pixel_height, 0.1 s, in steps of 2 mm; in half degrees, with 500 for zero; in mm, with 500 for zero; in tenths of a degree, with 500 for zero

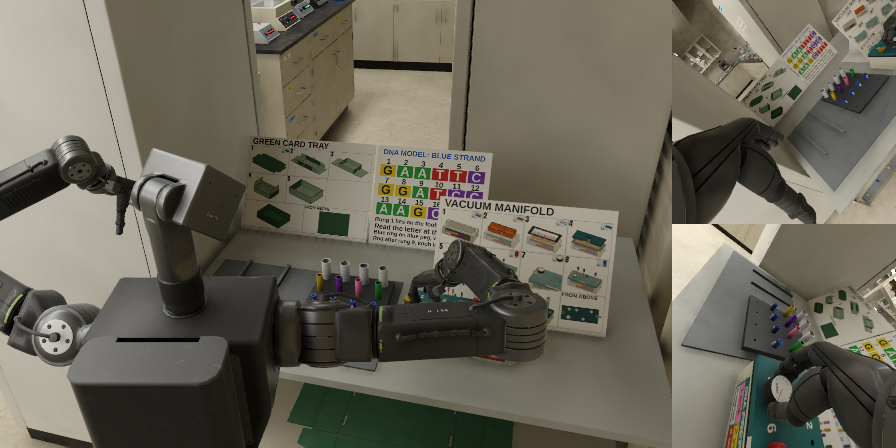R 167 870 1098, 0 100 1, -66 -1 75, 27, tips 10 18 104, 22 58 105, 5 58 105, -9 35 47, -18 34 43. L -447 606 1094, 0 100 0, -46 0 -89, 81, tips 13 10 103, 18 -89 104, 3 -90 105, -11 -90 102, -24 -88 86. Base. Camera 1780, -2 50 86, 100 4 0

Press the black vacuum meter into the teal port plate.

R423306455499500500486t501510498i499495499m500495499r500500500l500501500 L136218587500500500500 B500500500
